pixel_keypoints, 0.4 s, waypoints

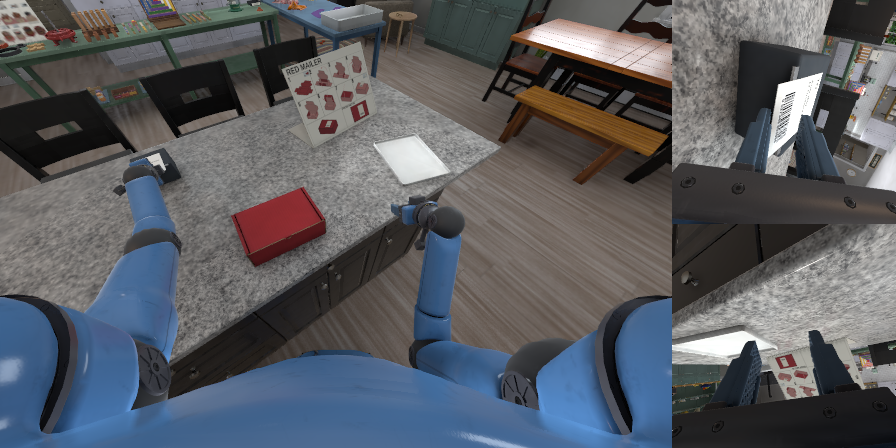R 217 -56 730, -16 -23 96, -97 19 -12, 50. L -696 -199 848, -51 -29 81, -29 -83 -48, 28. Base. Head 0 55. Camera 1682, 0 -57 -82

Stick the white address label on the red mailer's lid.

R585484500 L311425499314416507318424491 B500500500
